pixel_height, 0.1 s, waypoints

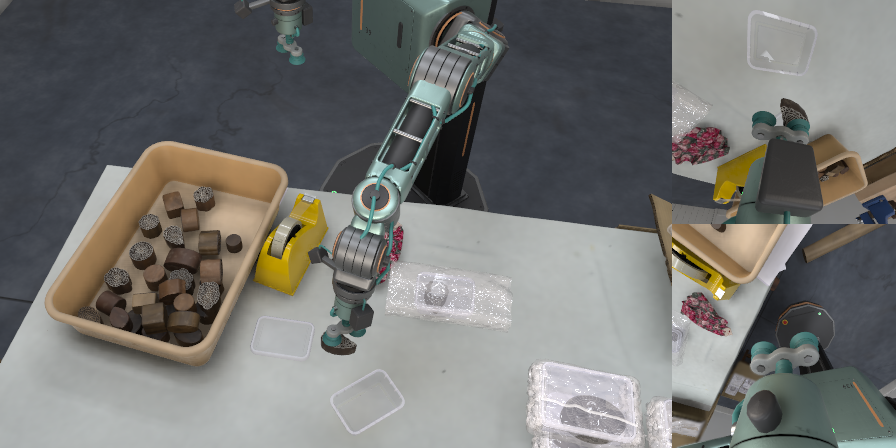R -91 790 1067, 0 100 0, -58 0 81, 40. L 13 976 538, -12 97 -21, -87 -20 -45, 0. Camera 1115, 0 78 62, 100 0 0

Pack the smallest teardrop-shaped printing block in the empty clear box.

R289053325 L352348126500491500500
